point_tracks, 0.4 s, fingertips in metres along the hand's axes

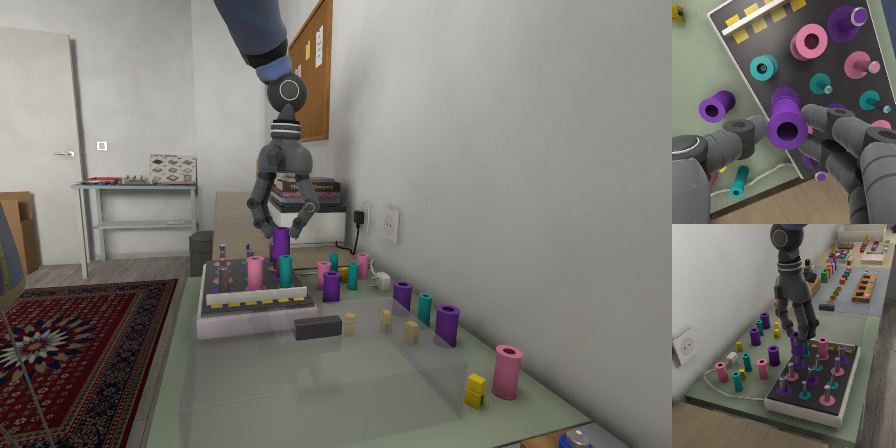R -109 7 732, -6 98 18, -98 -9 20, 27, tips 0 -25 176, 15 25 178, -15 24 178. Base. Camera 301, 4 -98 -18
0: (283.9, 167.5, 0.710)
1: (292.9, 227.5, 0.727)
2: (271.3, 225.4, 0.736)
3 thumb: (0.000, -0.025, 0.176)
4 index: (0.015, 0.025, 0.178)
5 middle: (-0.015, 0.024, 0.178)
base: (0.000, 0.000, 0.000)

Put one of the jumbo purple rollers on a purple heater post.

0: (283.9, 182.6, 0.716)
1: (289.4, 241.4, 0.734)
2: (274.8, 239.8, 0.741)
3 thumb: (0.000, -0.010, 0.171)
4 index: (0.015, 0.012, 0.174)
5 middle: (-0.015, 0.014, 0.175)
